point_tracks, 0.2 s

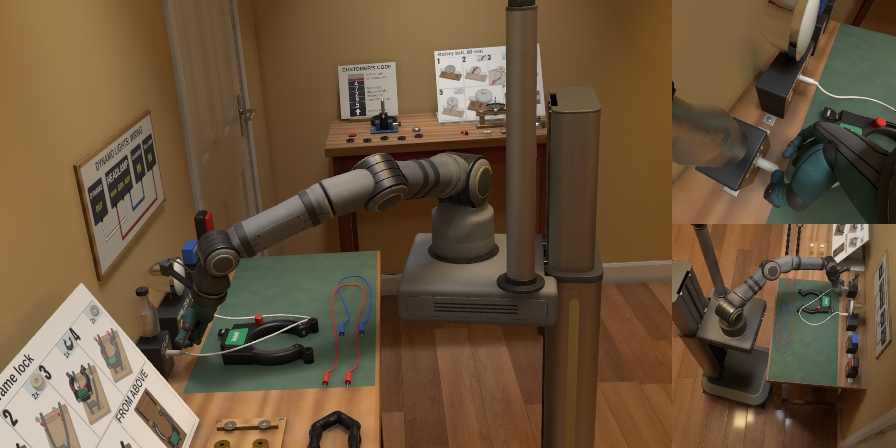R -285 231 1405, -45 89 -11, 13 18 97, 11, tips 15 23 90, 14 56 92, 6 37 61. Base. Camera 738, -8 -93 -35
0: (210.9, 289.8, 1.418)
1: (178.0, 347.9, 1.390)
2: (183.5, 348.3, 1.420)
3: (0.015, 0.023, 0.090)
4: (0.014, 0.056, 0.092)
5: (0.006, 0.037, 0.061)
base: (0.000, 0.000, 0.000)

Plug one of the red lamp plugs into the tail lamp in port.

0: (217.1, 278.5, 1.420)
1: (189.9, 338.9, 1.390)
2: (192.7, 338.6, 1.419)
5: (0.006, 0.036, 0.062)
